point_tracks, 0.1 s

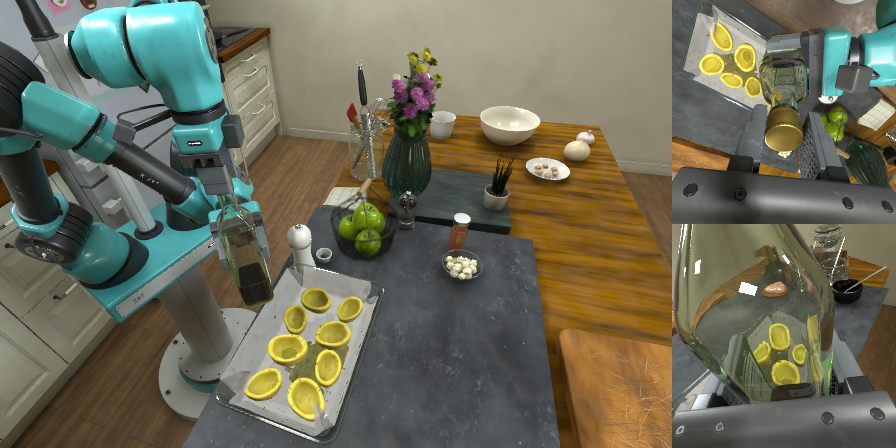R -164 54 646, 34 71 -61, -94 26 -21, 62. L -175 -69 546, 5 74 67, -4 -67 74, 32. Camera 674, -5 -75 -66
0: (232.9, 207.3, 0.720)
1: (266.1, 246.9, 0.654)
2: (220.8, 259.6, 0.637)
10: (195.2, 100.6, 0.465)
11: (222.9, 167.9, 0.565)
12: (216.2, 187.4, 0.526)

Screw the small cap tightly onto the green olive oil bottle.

0: (232.7, 206.7, 0.719)
1: (263.1, 246.9, 0.653)
2: (223.4, 258.0, 0.637)
10: (195.1, 102.4, 0.466)
11: (222.0, 175.0, 0.554)
12: (217.3, 182.6, 0.539)
